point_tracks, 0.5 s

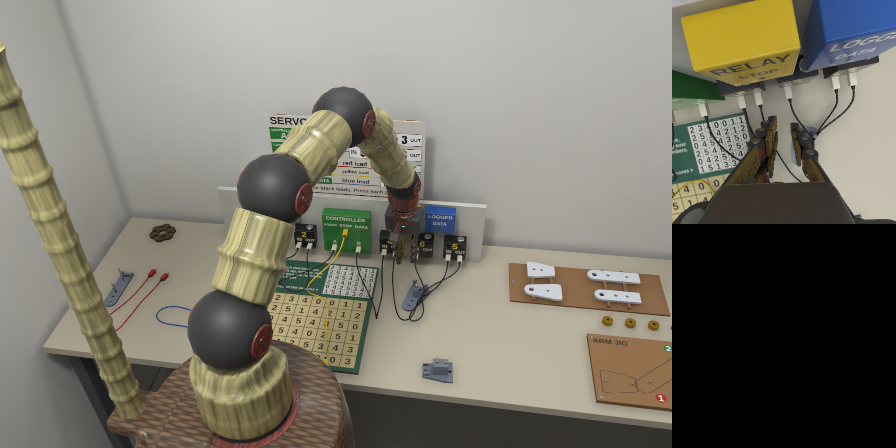R 190 84 1720, 11 65 75, 94 17 -29, 21. Base. Camera 1264, -5 -77 -63
0: (404.0, 225.2, 1.630)
1: (398.2, 252.6, 1.726)
2: (412.9, 255.5, 1.714)
base: (0.000, 0.000, 0.000)

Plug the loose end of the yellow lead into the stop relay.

0: (389.7, 234.6, 1.604)
1: (388.5, 261.4, 1.701)
2: (400.7, 268.0, 1.679)
